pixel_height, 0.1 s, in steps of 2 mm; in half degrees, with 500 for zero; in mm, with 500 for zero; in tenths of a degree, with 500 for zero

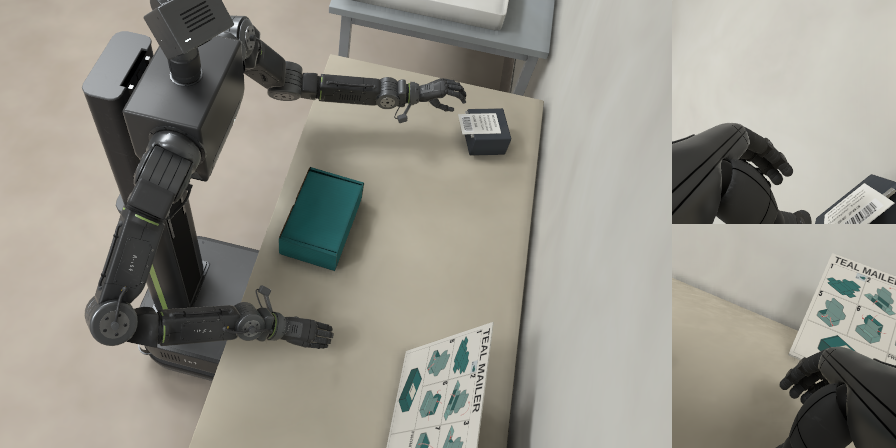R 36 1532 675, 37 88 30, 92 -30 -27, 61, tips 12 2 105, 17 76 105, 3 76 105, -10 77 102, -23 78 90. L 427 1441 1338, 84 54 -4, -55 84 -1, 33, tips 13 -17 104, 17 -62 105, 3 -63 105, -10 -63 102, -23 -64 92. Base. Camera 2373, 5 84 54, 100 -6 0

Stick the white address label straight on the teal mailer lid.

R314328420500500500501t500500500i500500500m500499500r500500500l500500500 L449117450503489490499t500500500r500499499l500500500 B500500500
